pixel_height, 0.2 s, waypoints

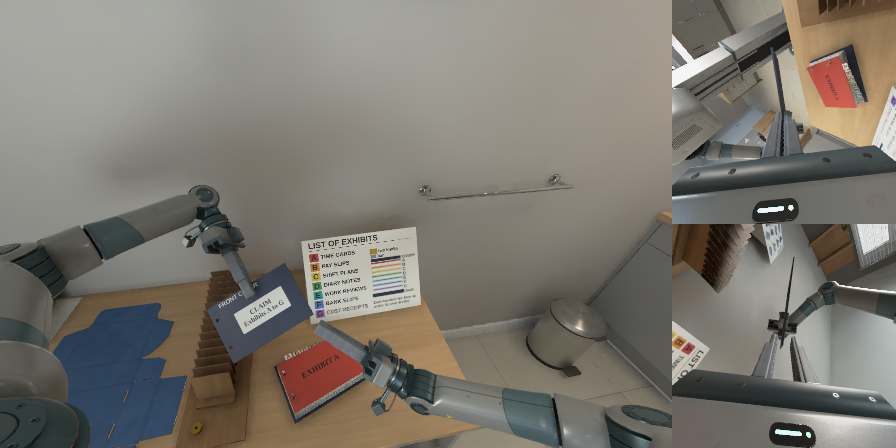R -33 560 356, -87 -32 39, -6 -71 -71, 24. L -205 510 420, 52 59 -62, 6 70 71, 2. Base. Camera 853, 0 59 81, 100 0 0

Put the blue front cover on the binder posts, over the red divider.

R313323299 L249291343500500500498 B500500500
